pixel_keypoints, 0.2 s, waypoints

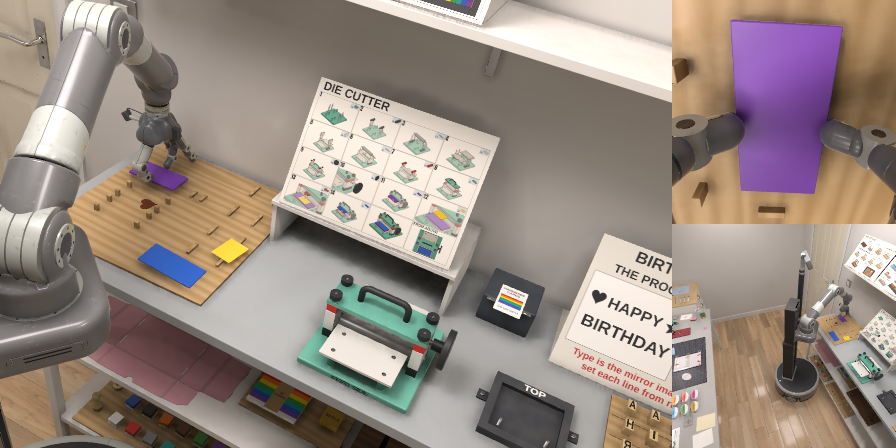R -468 -139 1686, -15 78 60, 42 -50 76, 52, tips 0 -39 163, 30 102 173, 0 36 165, -30 109 170. Camera 1011, 15 -78 -60

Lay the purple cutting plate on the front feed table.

R332364493326431497340417490t500504499i500497501m500496499r500501500
